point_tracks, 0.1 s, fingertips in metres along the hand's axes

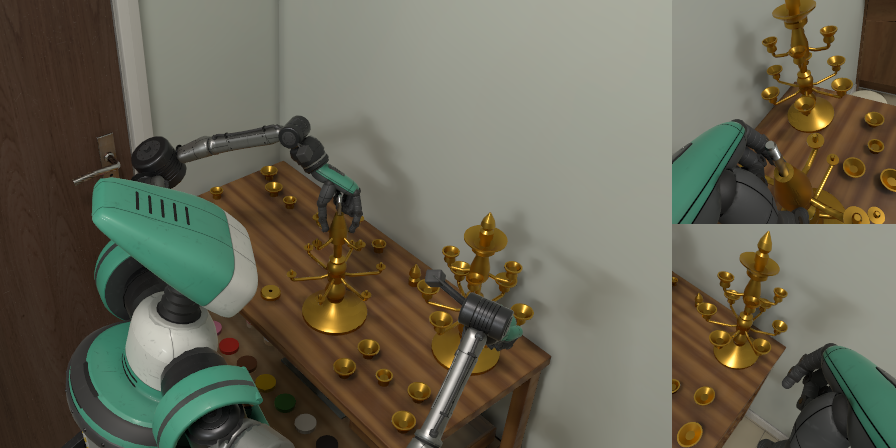R 232 207 1435, -22 66 72, 65 -45 61, 38, tips 15 11 125, 15 83 125, 6 44 74, -10 40 66, -21 39 60. L 8 5 1788, -6 96 26, -100 -4 -8, 27, tips 16 -17 125, 15 -73 126, 7 -45 63, -10 -43 56, -22 -41 51. Base. Camera 1336, 4 -79 -61
0: (496.5, 302.8, 1.348)
1: (461.8, 353.4, 1.417)
2: (480.4, 335.2, 1.452)
3 thumb: (0.015, 0.011, 0.125)
4 index: (0.015, 0.083, 0.125)
5 middle: (0.006, 0.044, 0.074)
6 ring: (-0.010, 0.040, 0.066)
7 little: (-0.021, 0.039, 0.060)
10: (342.2, 170.0, 1.756)
11: (327.9, 224.8, 1.786)
12: (349.8, 225.7, 1.790)
13 thumb: (0.016, -0.017, 0.125)
14 index: (0.015, -0.073, 0.126)
15 middle: (0.007, -0.045, 0.063)
16 ring: (-0.010, -0.043, 0.056)
17 little: (-0.022, -0.041, 0.051)
base: (0.000, 0.000, 0.000)

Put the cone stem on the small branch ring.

0: (496.5, 302.7, 1.348)
1: (461.8, 353.3, 1.417)
2: (480.4, 335.2, 1.452)
6 ring: (-0.010, 0.041, 0.066)
7 little: (-0.021, 0.038, 0.060)
10: (342.2, 169.9, 1.756)
11: (325.7, 224.6, 1.786)
12: (351.9, 225.7, 1.790)
13 thumb: (0.015, -0.011, 0.125)
14 index: (0.014, -0.081, 0.126)
15 middle: (0.007, -0.043, 0.070)
16 ring: (-0.010, -0.041, 0.062)
17 little: (-0.022, -0.040, 0.054)
